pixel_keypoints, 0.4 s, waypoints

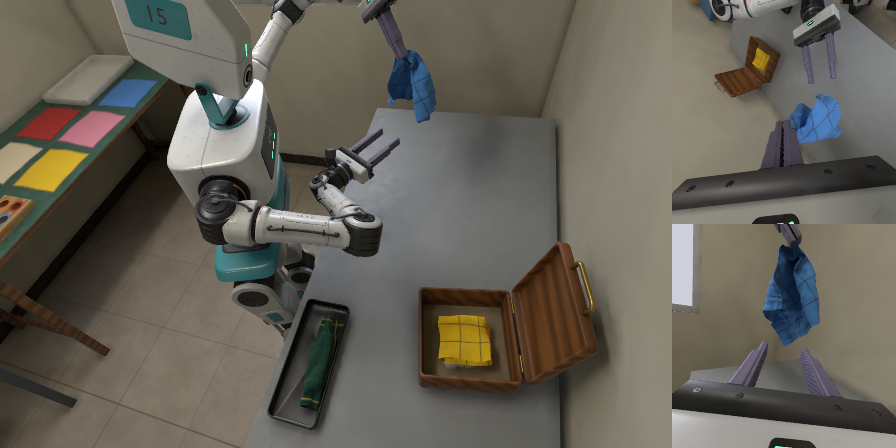R 154 -260 1196, 74 -62 25, 63 54 -56, 60. L 173 -451 1053, 46 86 21, -32 -6 95, 2. Base. Camera 1052, -15 -62 -77

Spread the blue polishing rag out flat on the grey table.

R521404500 L544177506559245500561243507 B500500500
